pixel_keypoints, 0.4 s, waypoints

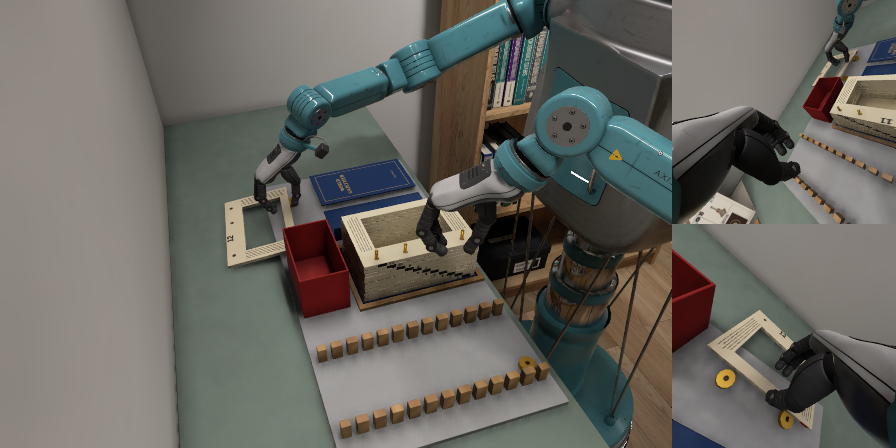R -114 -45 1144, 19 74 64, -96 27 -3, 32, tips 15 23 124, 24 70 125, 7 70 126. L 159 26 704, 6 77 64, 99 6 -16, 20, tips 15 -29 124, 24 -64 126, 7 -64 125. Base. Camera 748, -5 -77 -64

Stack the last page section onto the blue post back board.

R436414515463476514437486514t501501499i500501500m500500500 L626416500635529500600527501t500500500i500499500m500499500
